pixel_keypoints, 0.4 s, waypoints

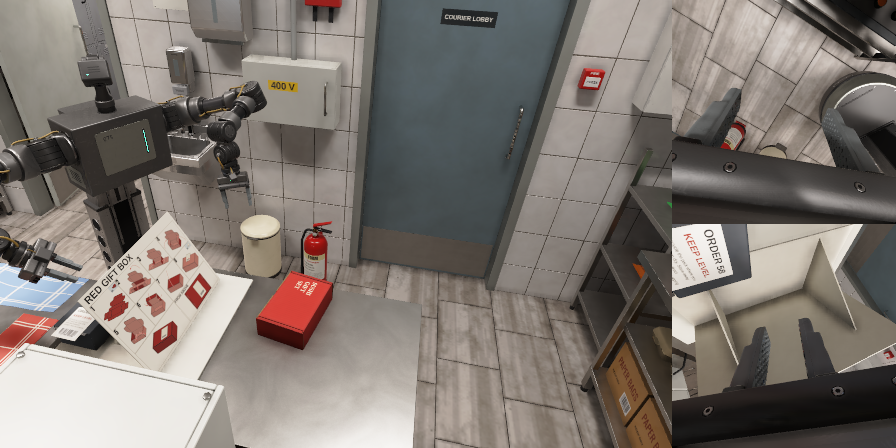R -745 140 1223, 69 43 58, -7 -77 64, 30. L -382 -80 1677, 11 90 43, -99 13 -3, 80. Base. Camera 1930, 4 -82 -57

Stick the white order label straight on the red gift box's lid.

R164620463215641473220613455 L396425500390471500415466500 B500500499
